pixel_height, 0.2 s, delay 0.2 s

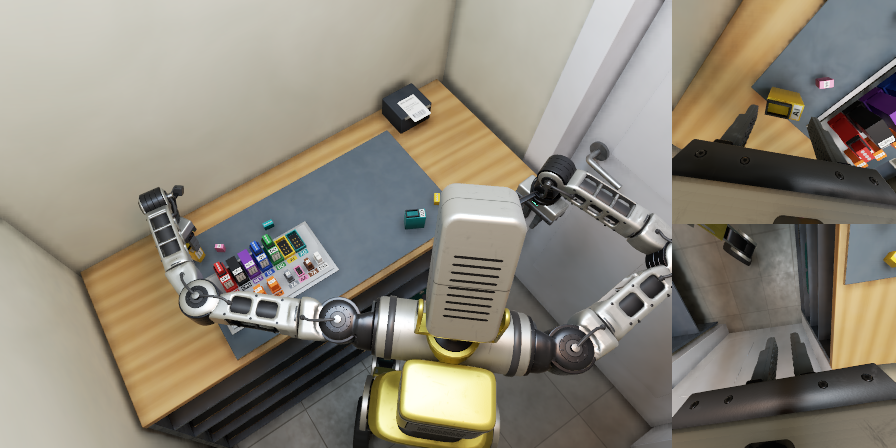R 417 1116 603, 0 100 0, -60 0 80, 20. L -496 1190 609, 0 100 0, 90 0 -43, 70. Base. Camera 1301, -6 88 48, 100 6 0

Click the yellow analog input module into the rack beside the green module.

R529219185 L188245076500500500500 B500500500
